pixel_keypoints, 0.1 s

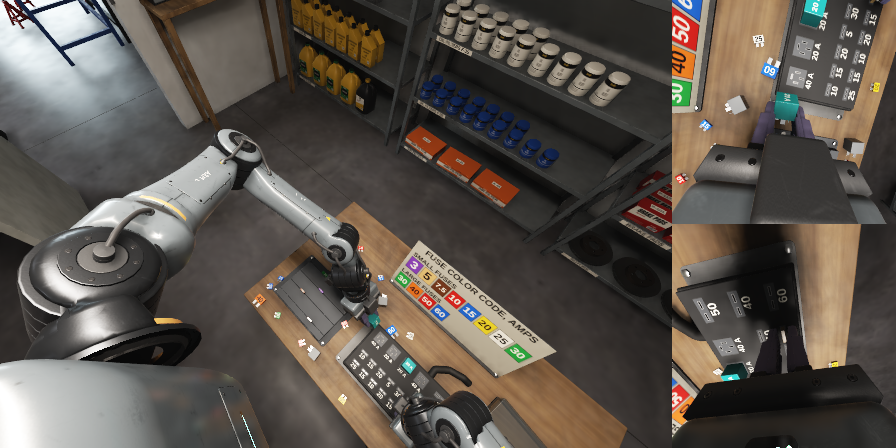R 168 471 685, 0 48 87, -72 61 -34, 14. L 93 261 775, 31 71 63, -68 63 -38, 27. Base. Camera 893, 0 -48 -88

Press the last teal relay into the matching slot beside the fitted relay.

R582787467572767474562783475 L518603497531652481539637475 B500500500
